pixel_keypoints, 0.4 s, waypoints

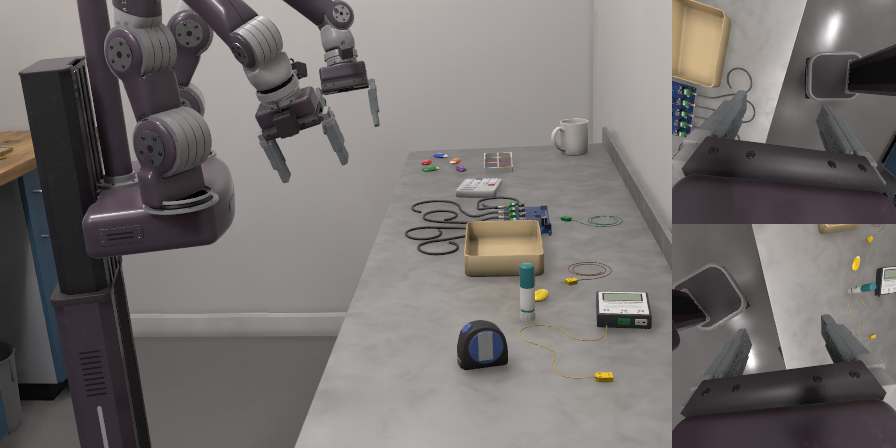R -37 -98 1438, 38 80 47, 92 -27 -29, 94. L 31 -206 1809, 14 99 -6, -98 15 9, 94. Base. Camera 614, -8 -95 -29

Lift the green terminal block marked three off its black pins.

R449317499448425499510395499 L506266500488357500542345500 B600464447
